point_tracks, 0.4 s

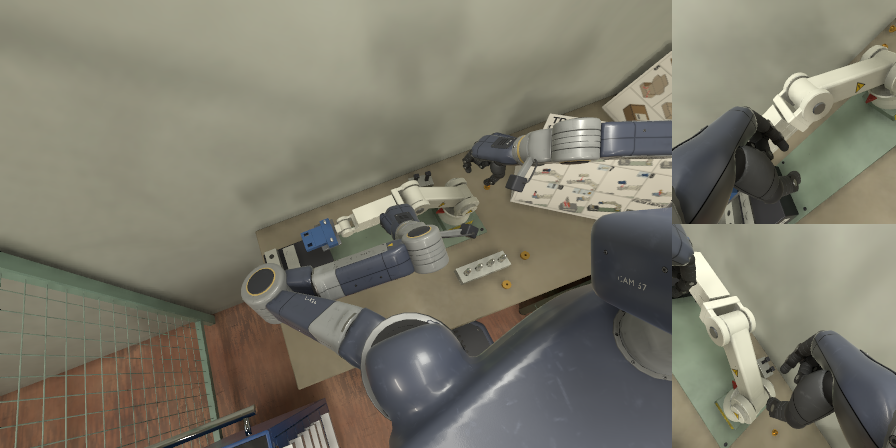R 336 -116 775, 13 39 91, -70 -62 36, 21, tips 15 22 124, 15 72 126, 7 43 74, -10 40 66, -22 39 60. L 163 21 807, 7 40 91, 19 89 -40, 17, tips 15 -24 124, 16 -69 125, 6 -44 73, -10 -40 66, -22 -39 59. Base. Camera 1065, -13 -39 -91
0: (493.2, 142.6, 0.666)
1: (484.9, 178.8, 0.768)
2: (469.9, 169.0, 0.782)
3: (0.015, 0.022, 0.124)
4: (0.015, 0.072, 0.126)
5: (0.007, 0.043, 0.074)
6: (-0.010, 0.040, 0.066)
7: (-0.022, 0.039, 0.060)
10: (407.6, 210.4, 0.697)
11: (403.3, 238.4, 0.799)
12: (399.2, 224.9, 0.814)
13: (0.015, -0.024, 0.124)
14: (0.016, -0.069, 0.125)
15: (0.006, -0.044, 0.073)
16: (-0.010, -0.040, 0.066)
17: (-0.022, -0.039, 0.059)
base: (0.000, 0.000, 0.000)

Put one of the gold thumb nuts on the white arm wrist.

0: (493.3, 142.7, 0.666)
1: (484.9, 178.8, 0.768)
2: (470.0, 169.0, 0.782)
5: (0.006, 0.044, 0.073)
7: (-0.021, 0.039, 0.060)
10: (443.7, 225.8, 0.727)
11: (435.4, 251.7, 0.829)
12: (432.5, 236.3, 0.845)
13: (0.016, -0.021, 0.125)
14: (0.015, -0.072, 0.126)
15: (0.006, -0.044, 0.075)
